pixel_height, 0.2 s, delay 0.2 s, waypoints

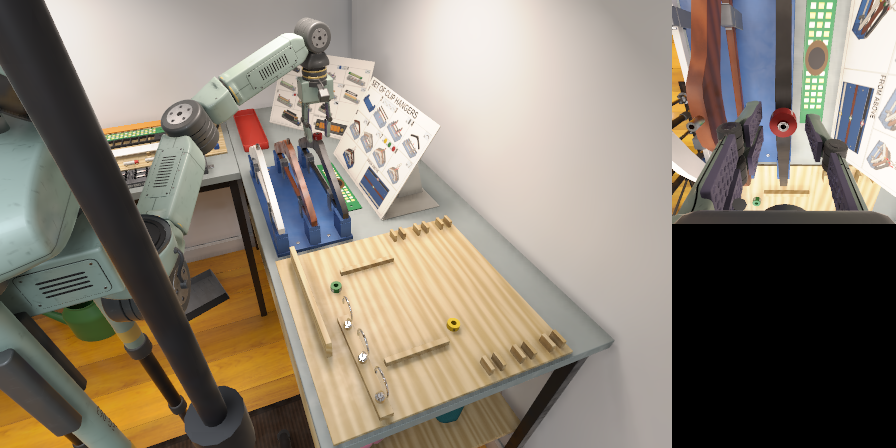R -62 461 974, 0 100 0, 94 0 33, 42. Base. Camera 681, -2 63 77, 100 3 0

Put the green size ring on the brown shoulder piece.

R318136228501500500500 B500500500
